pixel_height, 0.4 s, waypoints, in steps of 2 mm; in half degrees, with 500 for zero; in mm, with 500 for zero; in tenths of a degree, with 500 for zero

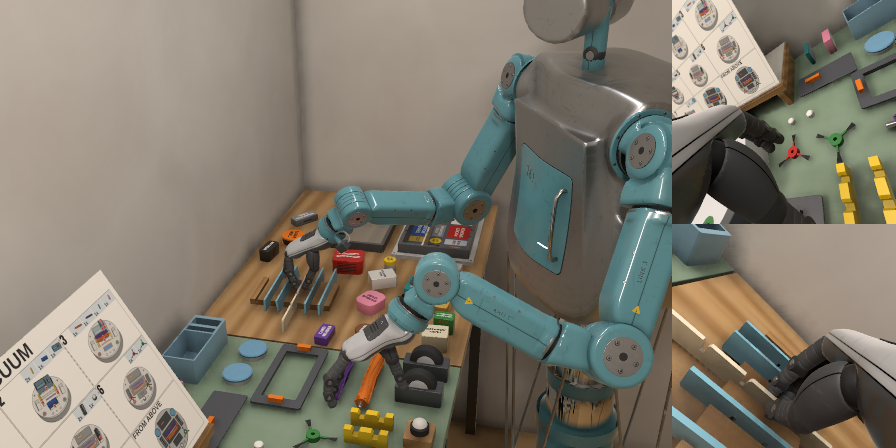R -102 855 1497, -6 100 1, -97 -6 23, 0, tips 15 40 124, 24 54 126, 7 55 125. L 26 762 992, 0 100 0, 98 0 21, 96, tips 15 12 123, 21 -106 124, 4 -106 125. Base. Camera 1668, -1 43 90, 100 3 0

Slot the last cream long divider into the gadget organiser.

R301280411500500500501t501511496i498493498m500496498 B500500500
